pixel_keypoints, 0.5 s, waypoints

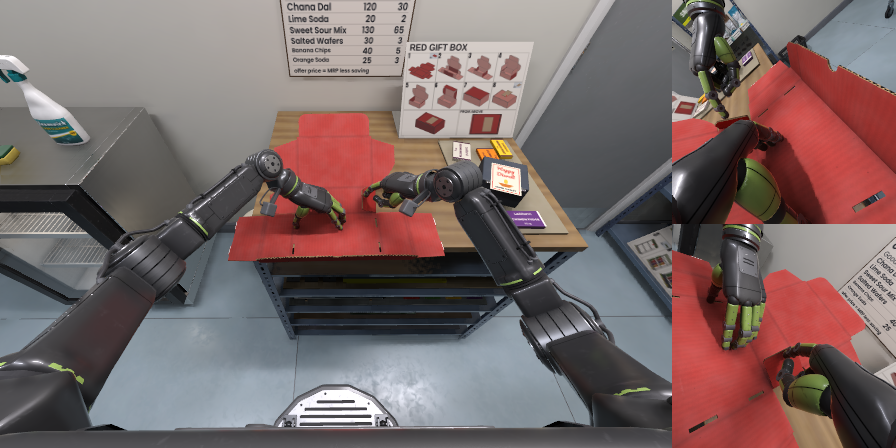R 132 -40 693, -8 53 84, -61 -69 38, 0, tips 32 78 95, 30 112 120, 5 40 64, -9 37 59, -22 37 55. L -46 4 727, 3 61 79, -100 2 2, 96, tips 15 13 122, 21 -104 125, 4 -107 125, -13 -107 121, -28 -104 102. Base. Head 0 52. Camera 1437, 0 -62 -78

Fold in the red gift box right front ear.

R600419419580475432573468428t500500500i499498501m500500500r500500500l500500501 L478463519462507514501508516t497495501i500499500m501506502r500501500l500500500 B500500500
